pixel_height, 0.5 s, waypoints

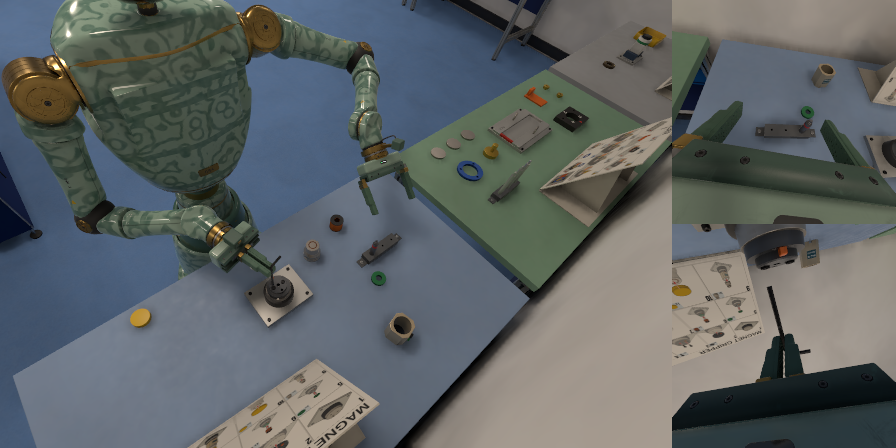R -78 700 349, 83 0 -56, 56 0 83, 5. L 224 695 557, 42 57 -71, -86 0 -51, 110. Base. Camera 855, 9 82 56, 99 -10 0

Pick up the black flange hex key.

R268272136499499500495 L392201160 B500500500
